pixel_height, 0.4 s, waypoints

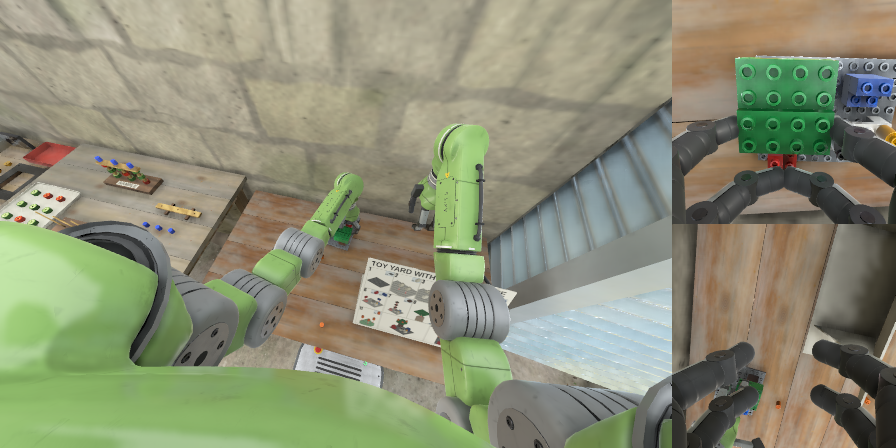R 244 544 364, 0 100 0, -1 0 -100, 40, tips 18 -28 146, 18 28 147, -18 28 147, -18 -28 147. L 42 803 494, 0 100 0, -94 0 35, 57, tips 19 37 146, 18 -36 147, -18 -5 139, -18 6 140. Base. Camera 897, 0 85 53, 100 0 0

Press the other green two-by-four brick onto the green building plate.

R419217353500500500501t500499501i500500500m500500500r500500500 L345226086500500500485t499467489i498548480m500514492r500486493 B500500500
